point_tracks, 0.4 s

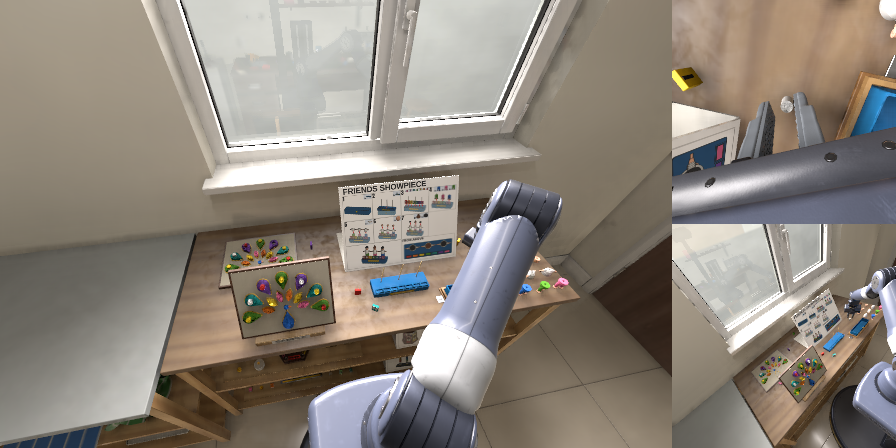R 489 125 927, 14 62 78, 63 55 -55, 22. Base. Camera 785, 0 -71 -71
0: (483.6, 239.0, 0.834)
1: (467.8, 254.7, 0.939)
2: (478.9, 262.2, 0.915)
base: (0.000, 0.000, 0.000)

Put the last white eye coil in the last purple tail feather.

0: (482.1, 241.8, 0.844)
1: (466.7, 257.0, 0.948)
2: (477.6, 264.5, 0.925)
